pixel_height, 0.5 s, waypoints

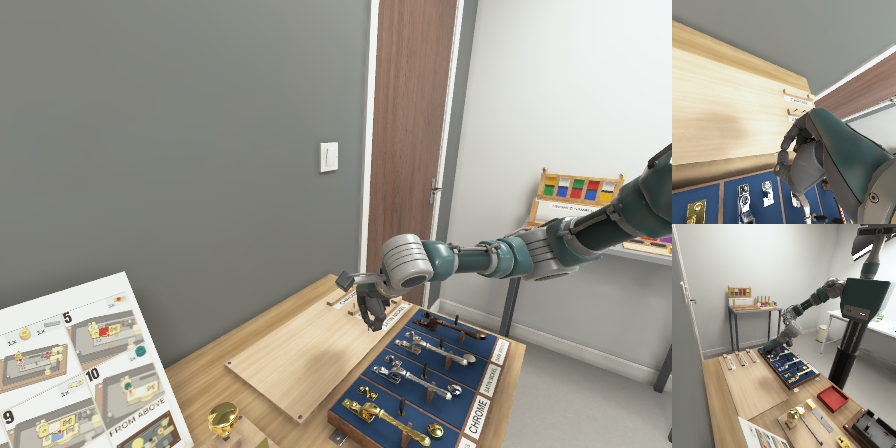R 77 403 556, 4 100 2, -32 -1 95, 0, tips 18 36 106, 19 52 108, 6 43 68, -10 41 61, -21 40 55. Base. Camera 484, 0 30 95, 100 -1 0

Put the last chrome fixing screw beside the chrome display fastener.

R374348060499512499500t501503499i500498499m500500500r500500500l500500500
